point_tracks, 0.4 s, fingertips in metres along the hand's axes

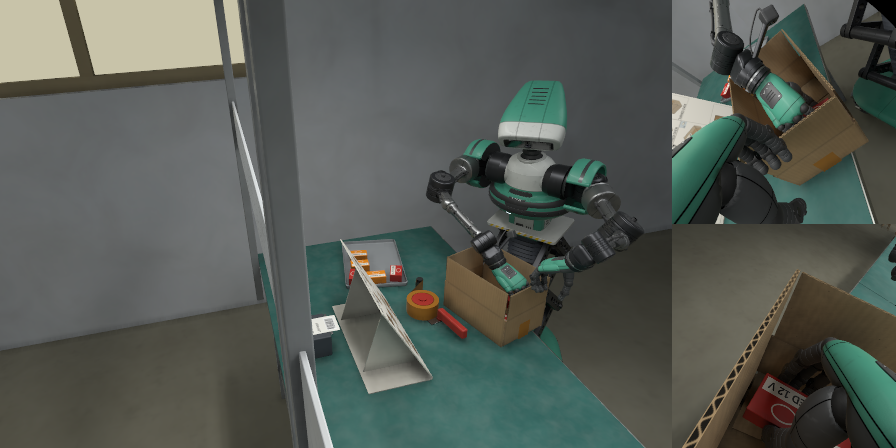R 587 240 1547, 29 78 55, 50 37 -78, 40, tips 14 18 124, 21 73 125, 4 72 125, -13 71 122, -27 70 109. L 608 189 1349, 4 89 45, 51 37 -78, 40, tips 15 -19 124, 21 -74 126, 4 -74 125, -12 -75 121, -27 -77 110. Base. Camera 1021, -5 -89 -45
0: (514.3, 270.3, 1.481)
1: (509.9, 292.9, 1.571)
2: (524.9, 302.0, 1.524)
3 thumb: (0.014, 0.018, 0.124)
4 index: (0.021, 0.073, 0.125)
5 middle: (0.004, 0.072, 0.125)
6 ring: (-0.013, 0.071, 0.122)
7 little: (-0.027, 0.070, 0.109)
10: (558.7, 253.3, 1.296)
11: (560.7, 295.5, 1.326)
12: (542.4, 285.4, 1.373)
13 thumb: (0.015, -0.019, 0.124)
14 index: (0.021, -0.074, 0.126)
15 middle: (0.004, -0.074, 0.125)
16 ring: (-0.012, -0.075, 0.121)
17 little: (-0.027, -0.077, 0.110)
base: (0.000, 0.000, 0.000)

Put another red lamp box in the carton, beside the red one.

0: (512.2, 284.4, 1.505)
1: (509.8, 307.2, 1.589)
2: (520.8, 314.2, 1.553)
3 thumb: (0.014, 0.032, 0.122)
4 index: (0.021, 0.065, 0.123)
5 middle: (0.004, 0.070, 0.124)
6 ring: (-0.012, 0.068, 0.121)
10: (558.7, 253.5, 1.296)
11: (560.8, 295.6, 1.326)
12: (542.3, 285.4, 1.373)
13 thumb: (0.015, -0.020, 0.124)
14 index: (0.021, -0.075, 0.126)
15 middle: (0.004, -0.075, 0.125)
